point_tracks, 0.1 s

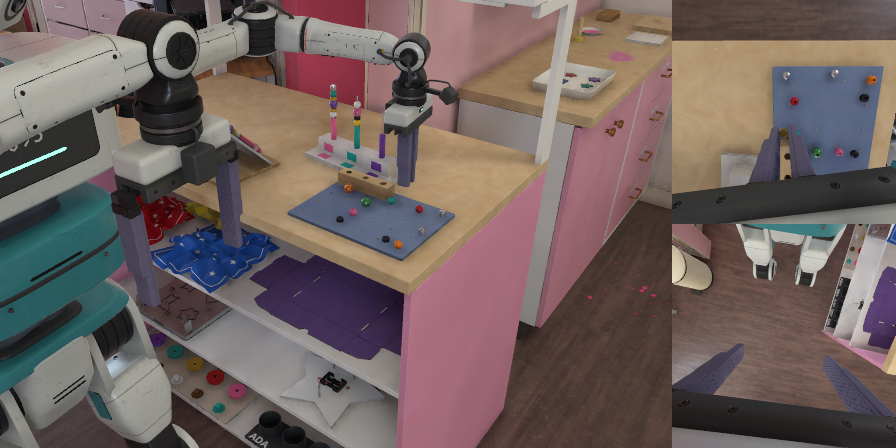R -169 47 749, 1 85 52, 55 -44 71, 128. L 144 -94 1296, 2 85 52, -49 46 -74, 14. Base. Camera 665, -1 -85 -52
0: (177.9, 171.8, 0.686)
1: (144.6, 295.1, 0.696)
2: (233.7, 233.9, 0.801)
10: (407.8, 122.1, 1.233)
11: (401.9, 180.3, 1.284)
12: (408.7, 173.6, 1.308)
base: (0.000, 0.000, 0.000)

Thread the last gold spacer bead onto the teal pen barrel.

0: (177.8, 171.7, 0.686)
1: (144.6, 295.0, 0.696)
2: (233.6, 233.8, 0.801)
10: (402.1, 104.9, 1.236)
11: (395.6, 162.9, 1.290)
12: (403.6, 157.7, 1.310)
